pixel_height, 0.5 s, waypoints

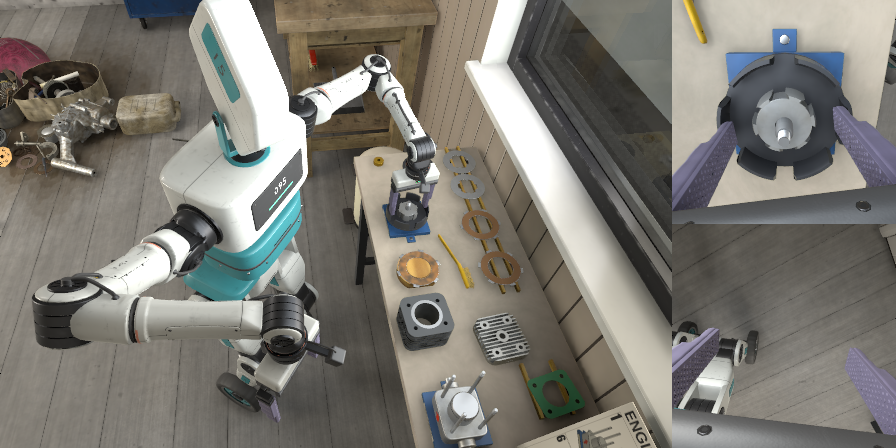R -71 883 312, 0 100 0, -48 0 -88, 128. L 241 1114 950, 1 100 7, -96 3 -27, 98. Base. Camera 1188, 1 79 62, 100 -1 0

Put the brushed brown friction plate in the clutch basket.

R292381305 L407203089494500501490 B500500500
